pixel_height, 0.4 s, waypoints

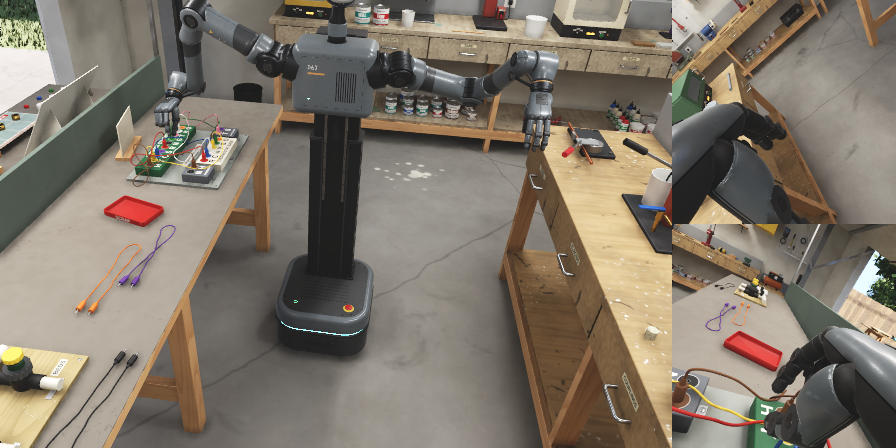R -585 909 1908, 8 90 -42, -38 -36 -85, 9, tips 17 28 123, 25 64 125, 6 44 75, -13 40 67. L 618 698 1530, 0 100 0, 14 0 99, 96, tips 17 13 122, 29 -106 123, 6 -107 125, -18 -107 121. Base. Camera 1057, 3 56 83, 100 -5 0

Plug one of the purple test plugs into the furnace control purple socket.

R168145145498457539499t500500500i500500500m500499500r500501499 L527136359 B500500500
